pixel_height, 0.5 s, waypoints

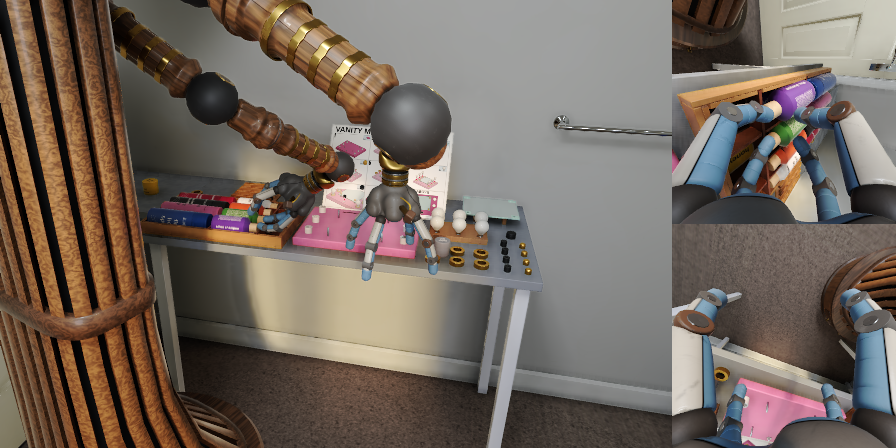R 136 558 1094, 0 100 0, -84 0 55, 195, tips 0 -110 179, 109 0 179, 0 109 179, -109 0 179. L -209 582 1386, -80 58 17, -55 -58 -60, 48, tips 0 34 179, 34 0 178, -1 -34 179, -34 0 179. Base. Camera 653, 1 40 92, 100 -2 0

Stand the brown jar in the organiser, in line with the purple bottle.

R389254095t500500500 L259202106500501500513t500509500i509500500m501492499r492500500 B500500500
